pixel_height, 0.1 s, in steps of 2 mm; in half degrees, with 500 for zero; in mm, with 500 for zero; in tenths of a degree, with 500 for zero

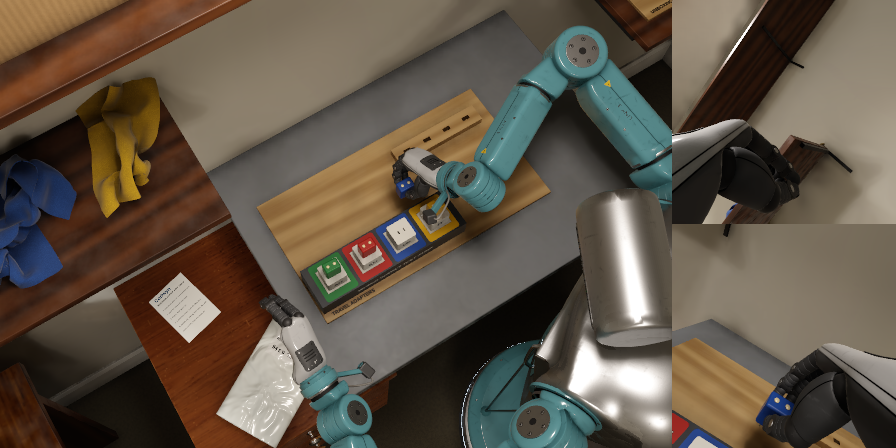R 71 1414 660, -28 96 0, -47 -14 87, 17, tips 15 30 124, 22 61 125, 4 61 125. L -164 1278 383, -60 37 71, 14 92 -37, 0, tips 14 -41 124, 22 -50 125, 4 -50 125. Base. Camera 2421, -4 92 38, 100 4 0

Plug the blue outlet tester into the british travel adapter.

R403204503500500500485t501519493i499488496m500493497 L271304572500500500500t501497500i500502499m500500500 B500500500
